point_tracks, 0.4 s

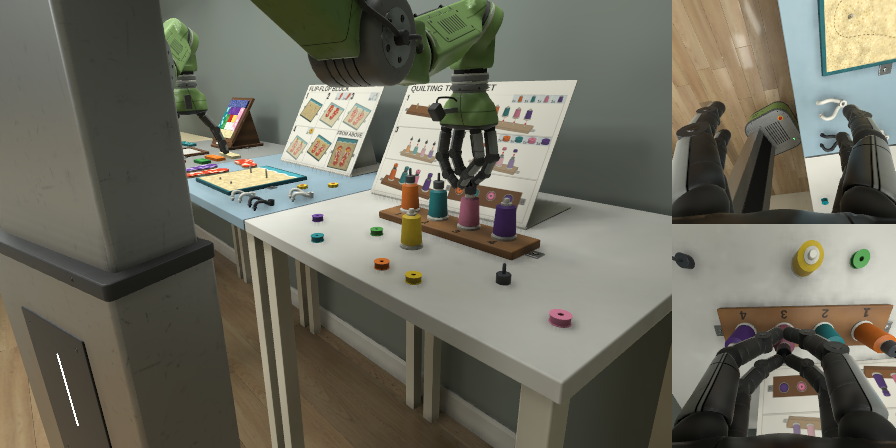R 229 -80 787, 5 95 32, -60 -23 77, 0, tips 19 -7 146, 18 6 146, -18 8 146, -18 -9 146. L -351 -179 1093, 5 95 32, 91 -17 37, 126, tips 18 74 147, 18 -74 147, -18 -74 147, -18 74 147. Base. Camera 297, -5 -95 -32
0: (467.5, 108.5, 0.749)
1: (468.9, 178.9, 0.780)
2: (459.7, 177.2, 0.795)
3: (0.019, -0.007, 0.146)
4: (0.018, 0.006, 0.146)
5: (-0.018, 0.008, 0.146)
6: (-0.018, -0.009, 0.146)
10: (185.1, 99.7, 1.055)
11: (222.4, 147.0, 1.120)
12: (161.2, 153.4, 1.066)
13: (0.018, 0.074, 0.147)
14: (0.018, -0.074, 0.147)
15: (-0.018, -0.074, 0.147)
16: (-0.018, 0.074, 0.147)
base: (0.000, 0.000, 0.000)

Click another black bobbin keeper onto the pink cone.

0: (466.8, 114.9, 0.751)
1: (468.3, 184.9, 0.782)
2: (459.0, 183.1, 0.797)
3: (0.019, -0.004, 0.144)
4: (0.018, 0.003, 0.144)
5: (-0.018, 0.003, 0.144)
6: (-0.018, -0.004, 0.144)
10: (185.0, 99.7, 1.055)
11: (222.4, 147.0, 1.120)
12: (161.1, 153.4, 1.066)
